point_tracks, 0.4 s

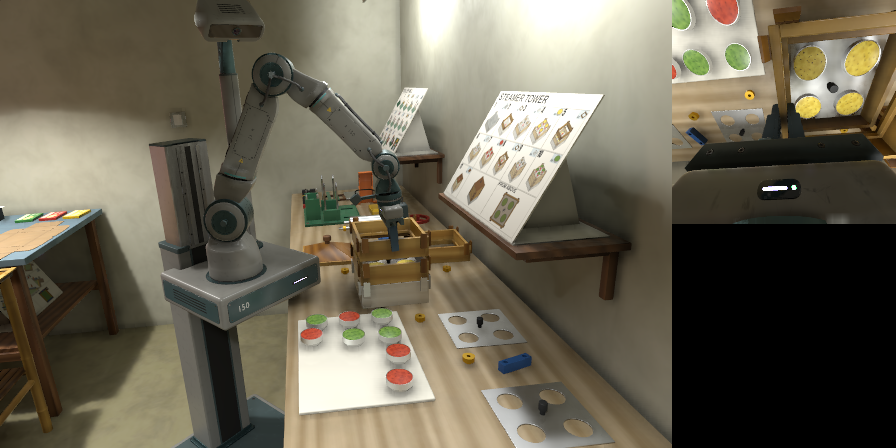R 158 58 1261, 14 94 31, -8 -30 95, 9. Base. Camera 615, -6 -95 -29
0: (388.4, 202.3, 1.224)
1: (394.3, 246.4, 1.247)
2: (392.2, 242.7, 1.275)
base: (0.000, 0.000, 0.000)

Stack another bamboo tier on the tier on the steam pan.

0: (388.6, 208.2, 1.229)
1: (394.2, 251.4, 1.257)
2: (392.6, 248.7, 1.276)
